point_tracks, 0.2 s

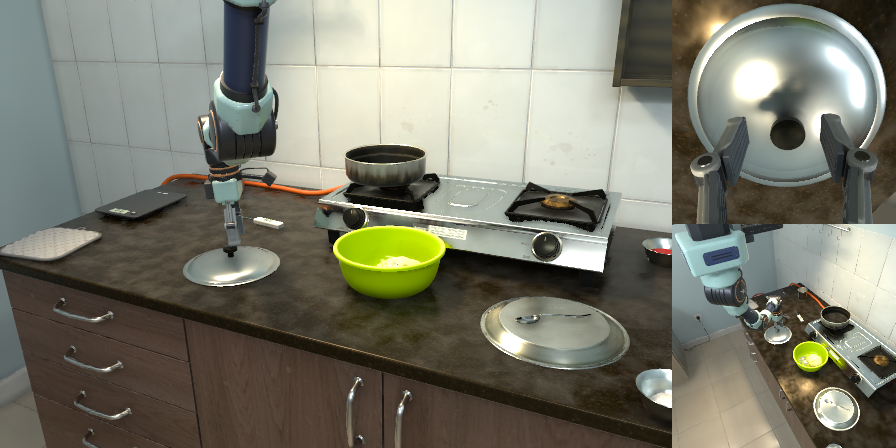R -219 23 1332, 11 93 34, 3 34 -94, 56. Base. Camera 552, -4 -94 -35
0: (226.0, 181.1, 1.291)
1: (237.4, 227.3, 1.368)
2: (233.1, 239.7, 1.296)
base: (0.000, 0.000, 0.000)

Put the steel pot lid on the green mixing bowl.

0: (225.4, 181.6, 1.291)
1: (236.4, 227.7, 1.368)
2: (232.0, 240.2, 1.296)
